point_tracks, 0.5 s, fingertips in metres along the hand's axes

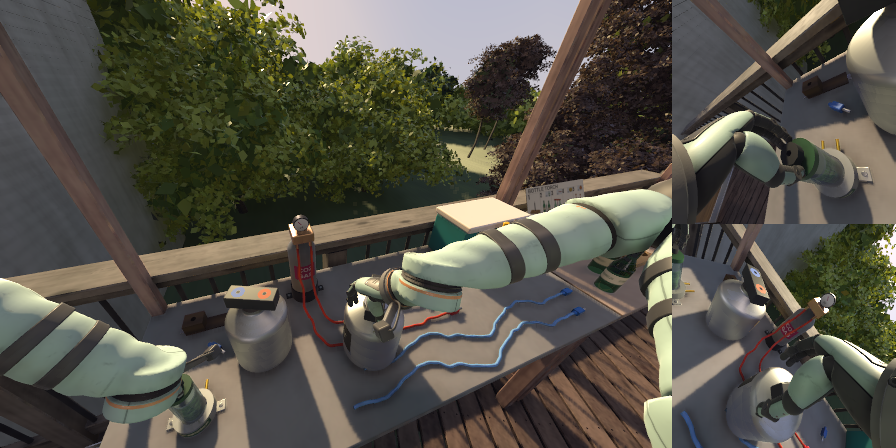R 58 182 452, -2 85 53, -55 -45 70, 63, tips 12 1 104, 20 77 105, 5 77 106. L -326 322 447, -1 85 53, 83 30 -47, 34, tips 13 -16 104, 20 -62 105, 5 -63 106. Base. Camera 666, 1 -85 -53
0: (369.7, 269.3, 0.388)
1: (378.0, 329.2, 0.423)
2: (351.4, 298.8, 0.481)
3 thumb: (0.012, 0.001, 0.104)
4 index: (0.020, 0.077, 0.105)
5 middle: (0.005, 0.077, 0.106)
10: (145.2, 351.6, 0.383)
11: (178.7, 393.0, 0.435)
12: (165.3, 375.6, 0.460)
13 thumb: (0.013, -0.016, 0.104)
14 index: (0.020, -0.062, 0.105)
15 middle: (0.005, -0.063, 0.106)
base: (0.000, 0.000, 0.000)

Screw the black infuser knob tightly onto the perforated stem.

0: (370.1, 269.0, 0.389)
1: (378.4, 328.8, 0.424)
2: (351.7, 298.6, 0.482)
3 thumb: (0.012, 0.002, 0.104)
10: (147.4, 352.3, 0.383)
11: (189.1, 377.7, 0.458)
12: (157.0, 391.6, 0.436)
15 middle: (0.005, -0.064, 0.106)
